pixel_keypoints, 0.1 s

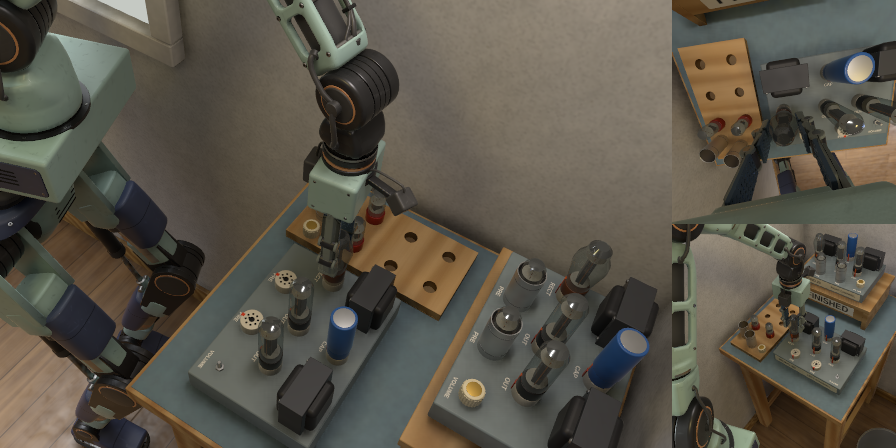R 1 35 878, -8 62 78, -41 69 -60, 41. Base. Camera 833, 8 -63 -78

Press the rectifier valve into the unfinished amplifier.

R506458509506522505492562511 B500500500
